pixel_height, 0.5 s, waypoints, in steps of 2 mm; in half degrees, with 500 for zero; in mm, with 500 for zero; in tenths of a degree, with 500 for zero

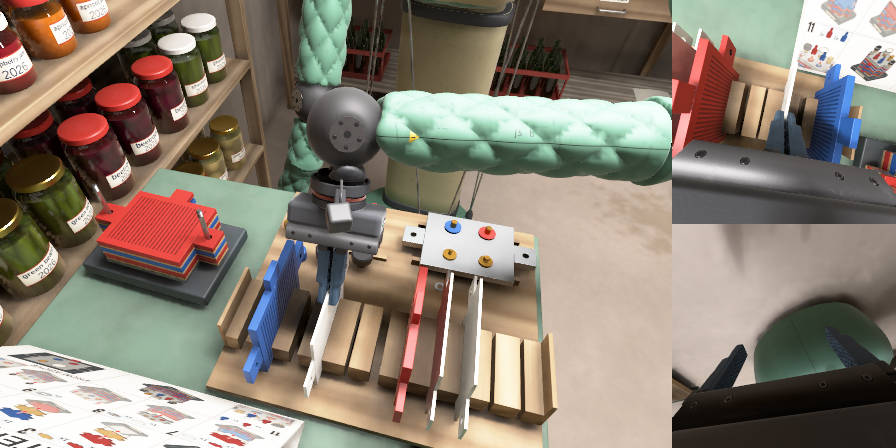R -107 1242 956, 45 87 20, -10 -18 98, 110. L -11 479 315, -10 88 -46, -97 2 26, 3. Base. Camera 1441, 0 74 67, 100 1 0

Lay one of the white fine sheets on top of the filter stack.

R307259099 L328273502499503499497 B500500500
